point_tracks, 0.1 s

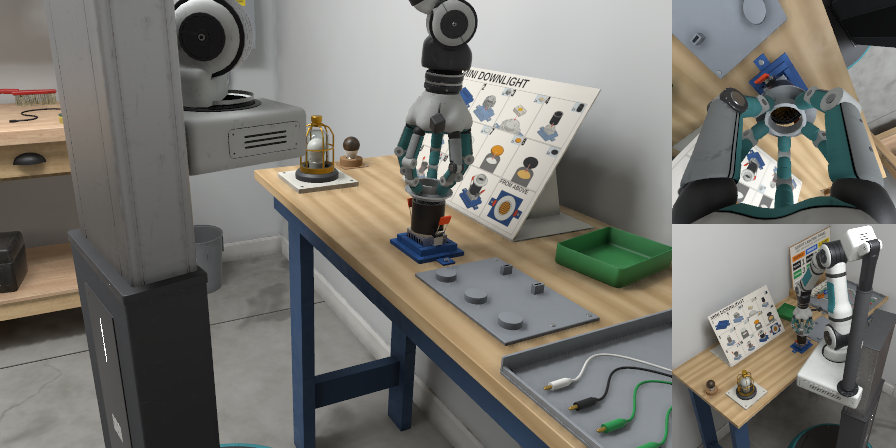R 160 -73 978, -6 92 38, -41 -37 83, 42, tips 0 -32 147, 33 -11 146, 18 24 146, -15 21 146, -25 -9 146. Base. Camera 405, 0 -93 -36
0: (439.2, 108.3, 0.932)
1: (440.8, 185.7, 0.952)
2: (420.3, 174.1, 1.004)
3: (0.000, -0.032, 0.147)
4: (0.033, -0.011, 0.146)
5: (0.018, 0.024, 0.146)
6: (-0.015, 0.021, 0.146)
7: (-0.025, -0.009, 0.146)
base: (0.000, 0.000, 0.000)

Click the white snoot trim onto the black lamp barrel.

0: (440.1, 112.4, 0.932)
1: (438.0, 188.1, 0.960)
2: (422.5, 178.8, 0.999)
3: (0.000, -0.021, 0.142)
4: (0.017, -0.006, 0.140)
5: (0.011, 0.013, 0.140)
6: (-0.007, 0.009, 0.140)
7: (-0.011, -0.007, 0.140)
